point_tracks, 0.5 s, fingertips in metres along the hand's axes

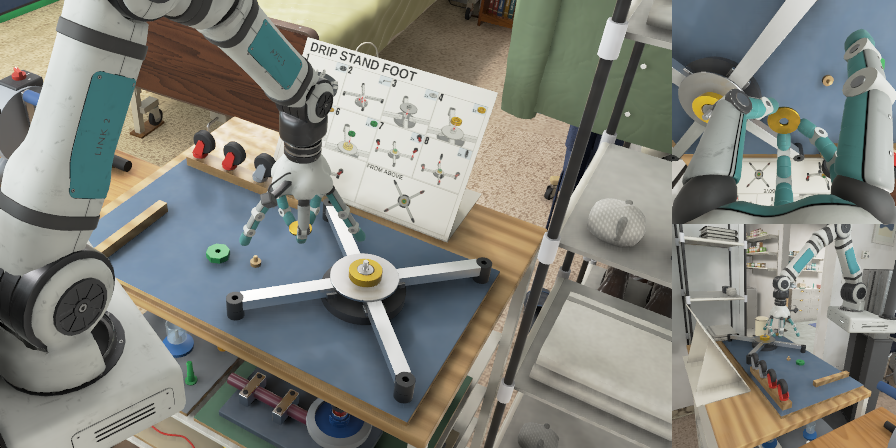R -61 5 1243, -5 78 62, -11 -63 77, 34, tips 0 -24 146, 94 -31 143, 15 20 146, -16 21 146, -99 -32 141. Base. Camera 908, 5 -78 -62
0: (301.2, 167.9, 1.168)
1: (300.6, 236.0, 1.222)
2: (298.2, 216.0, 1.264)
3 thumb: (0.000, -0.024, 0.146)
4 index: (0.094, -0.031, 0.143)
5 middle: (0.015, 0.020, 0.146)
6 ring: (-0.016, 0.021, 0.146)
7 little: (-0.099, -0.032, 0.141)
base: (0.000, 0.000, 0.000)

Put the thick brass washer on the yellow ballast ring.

0: (367.3, 192.8, 1.151)
1: (363.4, 258.0, 1.210)
2: (360.1, 242.6, 1.241)
3 thumb: (0.000, -0.012, 0.140)
4 index: (0.089, -0.029, 0.145)
5 middle: (0.009, 0.012, 0.141)
6 ring: (-0.010, 0.013, 0.141)
7 little: (-0.100, -0.032, 0.140)
